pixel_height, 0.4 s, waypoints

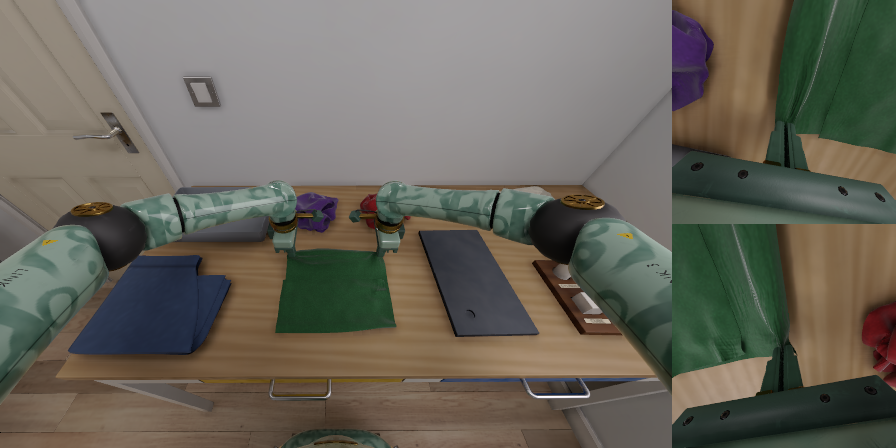R 131 543 415, 0 100 5, -1 -5 100, 3. L -130 543 415, 0 100 5, 0 5 -100, 3. Base. Head 0 46. Camera 597, 0 72 70, 100 0 0

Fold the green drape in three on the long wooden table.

R384253090511500500503 L287254089512500500503 B500500500
